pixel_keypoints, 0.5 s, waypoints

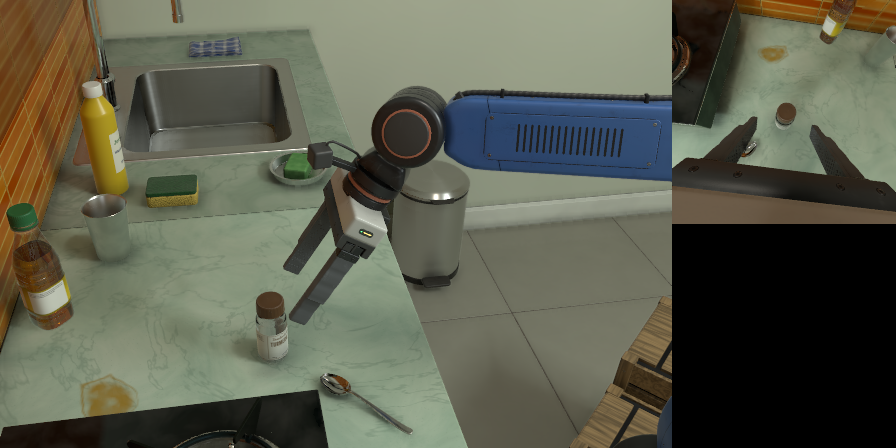R -52 86 932, -52 74 43, -13 -56 82, 94. Camera 725, 0 -82 -57

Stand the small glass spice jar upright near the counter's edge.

R471575549
